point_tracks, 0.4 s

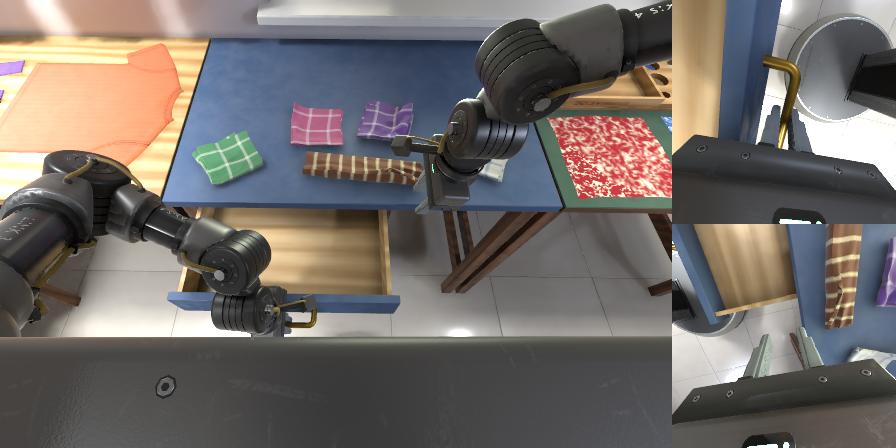R 158 -48 608, -14 34 93, 0 -94 34, 35. L -106 212 695, 17 40 90, -1 91 -41, 12. Base. Head 0 62. Camera 1412, 0 -47 -88
0: (451.2, 164.3, 0.497)
1: (422.0, 210.7, 0.599)
2: (419.4, 183.6, 0.618)
10: (263.8, 315.3, 0.587)
11: (284.2, 331.9, 0.689)
12: (285.3, 316.2, 0.702)
base: (0.000, 0.000, 0.000)
head: (-0.001, 1.081)

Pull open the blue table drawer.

0: (451.5, 164.4, 0.496)
1: (422.2, 210.8, 0.599)
2: (419.5, 183.6, 0.617)
10: (263.6, 322.9, 0.582)
11: (284.1, 340.1, 0.682)
12: (285.2, 325.6, 0.694)
head: (-0.004, 1.082)
